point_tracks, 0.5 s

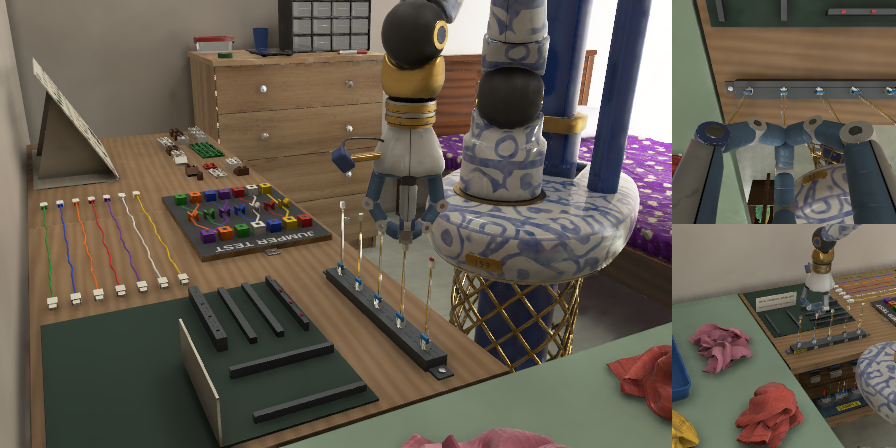R 87 20 767, 0 94 35, 7 -35 93, 0, tips 0 -7 133, 8 4 133, -6 4 134. Camera 430, 1 -93 -36
0: (407.7, 146.3, 0.724)
1: (403.5, 241.3, 0.758)
2: (402.9, 235.4, 0.776)
3: (0.000, -0.007, 0.133)
4: (0.008, 0.004, 0.133)
5: (-0.006, 0.004, 0.134)

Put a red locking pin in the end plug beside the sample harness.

0: (408.6, 145.6, 0.724)
1: (404.4, 240.8, 0.757)
2: (403.8, 234.7, 0.776)
3: (0.000, -0.004, 0.131)
4: (0.003, 0.001, 0.129)
5: (-0.001, 0.001, 0.130)
